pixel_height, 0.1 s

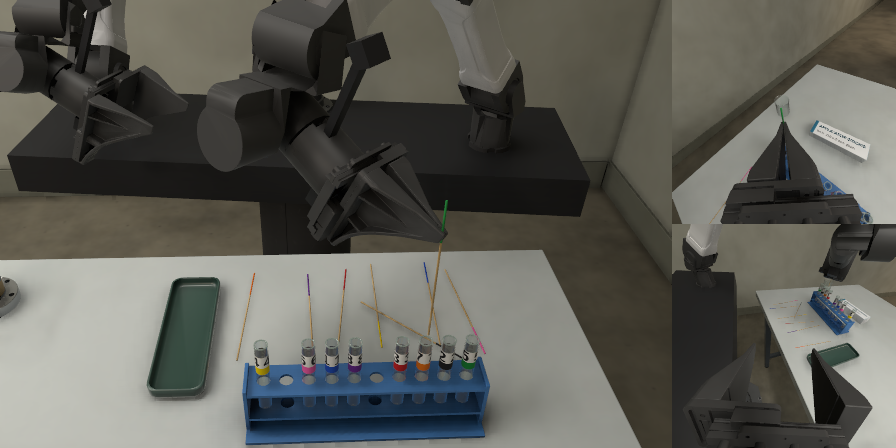R -215 357 732, 85 39 -35, -36 -4 -93, 75. L 84 308 424, 63 45 -63, -70 0 -71, 1. Camera 537, 1 58 81, 100 -1 0

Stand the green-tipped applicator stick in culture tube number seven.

R162113179 L430243212500500500499
